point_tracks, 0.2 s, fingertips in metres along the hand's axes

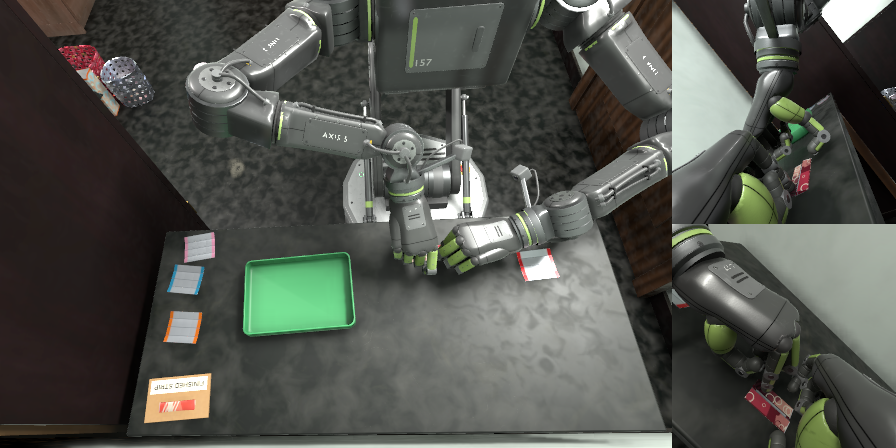R 158 53 771, 11 47 88, 18 86 -48, 29, tips 16 17 107, 16 78 107, 6 44 74, -10 40 66, -21 39 59. L 196 61 761, -51 50 70, 83 7 55, 0, tips 21 -44 80, 17 -49 125, 6 -43 74, -10 -40 67, -22 -39 60. Base. Camera 1512, -9 -44 -89
0: (423.1, 221.0, 0.666)
1: (414.2, 239.7, 0.783)
2: (421.5, 262.6, 0.759)
3 thumb: (0.016, 0.017, 0.107)
4 index: (0.016, 0.078, 0.107)
5 middle: (0.006, 0.044, 0.074)
6 ring: (-0.010, 0.040, 0.066)
7 little: (-0.021, 0.039, 0.059)
10: (488.8, 223.4, 0.677)
11: (442.9, 255.6, 0.766)
12: (435.6, 255.3, 0.755)
13 thumb: (0.021, -0.044, 0.080)
14 index: (0.017, -0.049, 0.125)
15 middle: (0.006, -0.043, 0.074)
16 ring: (-0.010, -0.040, 0.067)
17 little: (-0.022, -0.039, 0.060)
base: (0.000, 0.000, 0.000)

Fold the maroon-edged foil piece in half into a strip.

0: (422.6, 222.5, 0.667)
1: (413.8, 240.8, 0.784)
2: (421.1, 263.9, 0.760)
3 thumb: (0.016, 0.016, 0.107)
4 index: (0.016, 0.078, 0.108)
5 middle: (0.007, 0.044, 0.074)
6 ring: (-0.010, 0.040, 0.065)
7 little: (-0.021, 0.039, 0.060)
10: (488.1, 224.8, 0.681)
11: (442.9, 256.6, 0.771)
12: (435.5, 256.3, 0.760)
13 thumb: (0.021, -0.045, 0.080)
14 index: (0.018, -0.043, 0.123)
16 ring: (-0.010, -0.040, 0.066)
